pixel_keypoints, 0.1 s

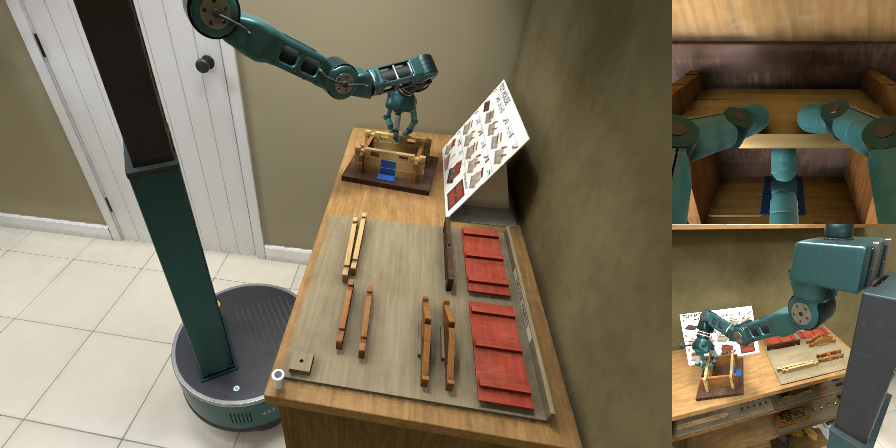R 205 -296 1334, 2 75 66, 66 48 -57, 23, tips 0 -21 152, 17 10 152, -17 10 152. Base. Camera 704, 0 -78 -62

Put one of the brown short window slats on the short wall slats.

R565305491556353493568362489t500500500i500500500m500500500 B500500500
